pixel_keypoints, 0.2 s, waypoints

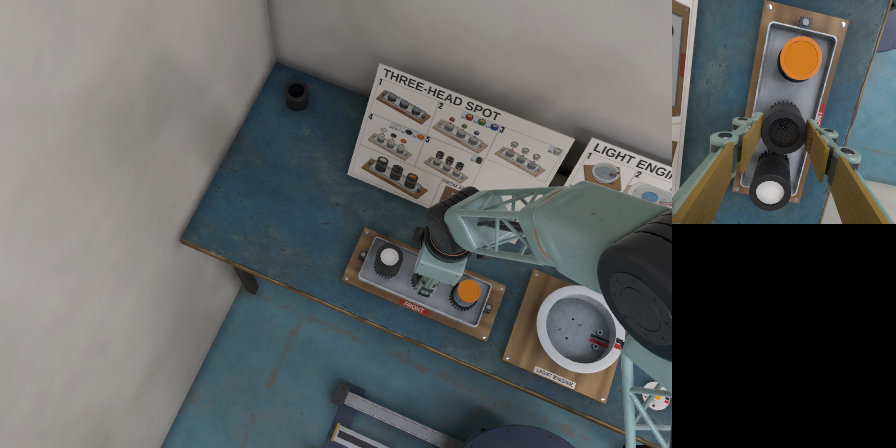R 197 103 1354, -1 32 95, -33 89 -31, 57. Base. Camera 1412, 1 -32 -95

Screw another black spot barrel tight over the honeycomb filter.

R601548500600552498583591502 B500500500
